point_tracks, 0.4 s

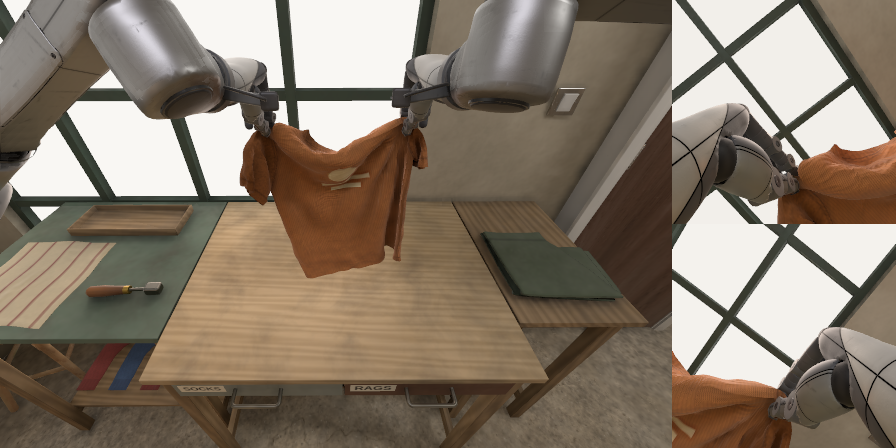R 120 -169 479, -4 36 93, -7 -93 35, 0, tips 17 42 136, 20 58 136, 8 57 137, -11 51 132. L -121 -168 484, 4 36 93, -8 93 -36, 0, tips 17 -43 135, 26 -55 136, 6 -54 136, -12 -51 131. Base. Head 0 39. Camera 1476, 0 -78 -63
0: (432.2, 57.5, 0.367)
1: (407.7, 126.7, 0.475)
2: (405.8, 117.0, 0.482)
3: (0.017, 0.042, 0.136)
4: (0.020, 0.058, 0.136)
5: (0.008, 0.057, 0.137)
6: (-0.011, 0.051, 0.132)
10: (238.3, 60.9, 0.372)
11: (262.6, 128.7, 0.481)
12: (264.6, 119.1, 0.488)
13: (0.017, -0.043, 0.135)
14: (0.026, -0.055, 0.136)
15: (0.006, -0.054, 0.136)
16: (-0.012, -0.051, 0.131)
base: (0.000, 0.000, 0.000)
head: (0.001, 0.679)

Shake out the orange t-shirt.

0: (435.8, 63.1, 0.372)
1: (410.7, 130.3, 0.480)
2: (408.8, 120.7, 0.487)
3: (0.022, 0.077, 0.119)
4: (0.021, 0.038, 0.127)
5: (0.006, 0.043, 0.130)
10: (230.7, 52.8, 0.366)
11: (257.1, 123.4, 0.474)
12: (259.2, 113.7, 0.481)
13: (0.021, -0.076, 0.119)
14: (0.021, -0.035, 0.127)
15: (0.005, -0.043, 0.131)
